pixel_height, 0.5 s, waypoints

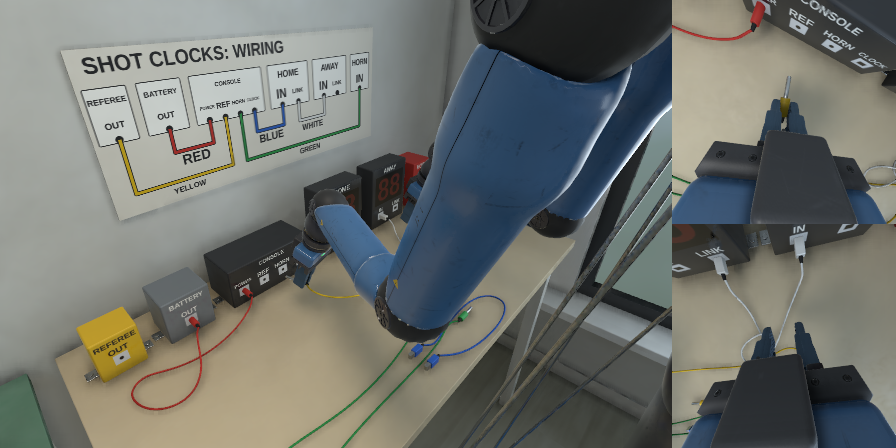R 203 529 980, -27 93 26, 71 0 70, 31. L -93 550 715, -32 93 19, 50 0 86, 12. Base. Camera 640, -1 49 87, 100 3 0

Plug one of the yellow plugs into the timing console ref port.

R409214111500500499500 L285283076500529500488 B500500500
